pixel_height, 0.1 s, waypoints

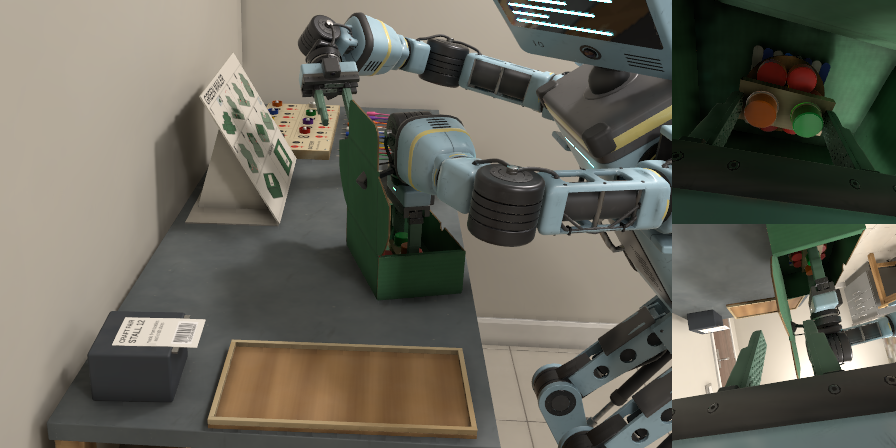R 12 435 1566, 19 58 -79, 97 -2 22, 40. L 136 615 1377, 0 100 0, -21 0 98, 82. Base. Camera 665, 1 39 92, 100 -2 0

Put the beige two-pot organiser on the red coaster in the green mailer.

R337124220501499501500 L404242052500500500509 B500500500
